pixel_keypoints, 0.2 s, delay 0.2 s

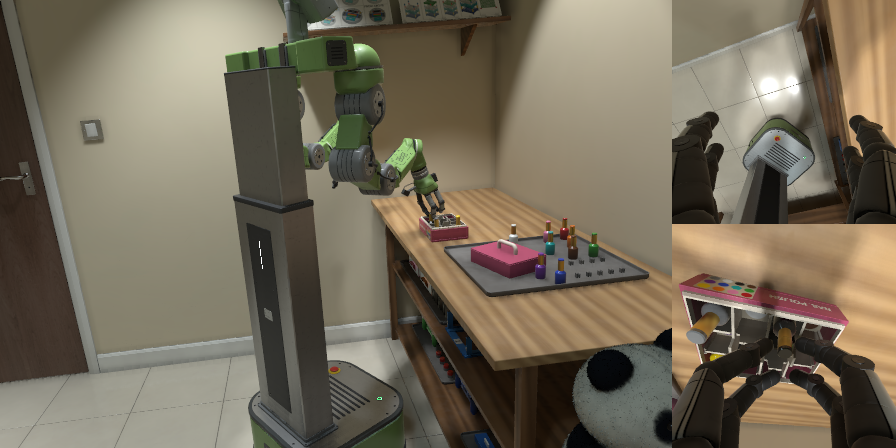R 361 -44 1880, 39 84 36, -35 -23 91, 21, tips 18 -18 147, 18 19 146, -18 13 145, -18 -12 145. L 68 -167 2154, 8 96 27, 97 -1 -24, 126, tips 18 74 147, 18 -74 147, -18 -74 147, -18 74 147. Base. Camera 581, -8 -96 -27

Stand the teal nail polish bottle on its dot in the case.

R590425488605470486597466492t500499500i500500500m500506502r500493502 L513397500532438500498440500 B500500500
